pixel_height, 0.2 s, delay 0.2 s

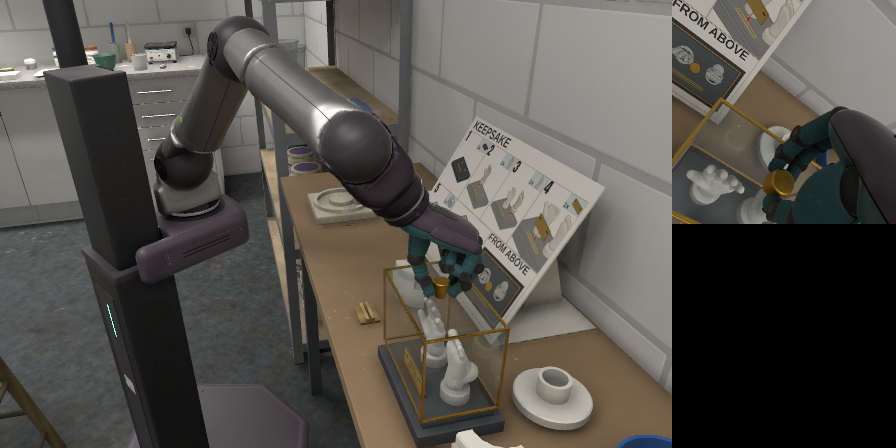R 126 378 568, 1 100 0, 98 -1 20, 15, tips 15 31 124, 23 62 125, 6 60 124, -10 42 56, -22 42 51. Base. Camera 562, -2 45 90, 100 3 0

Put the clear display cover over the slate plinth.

R440289178500498500485t502521493i498487495m500491496r500500500l500500500
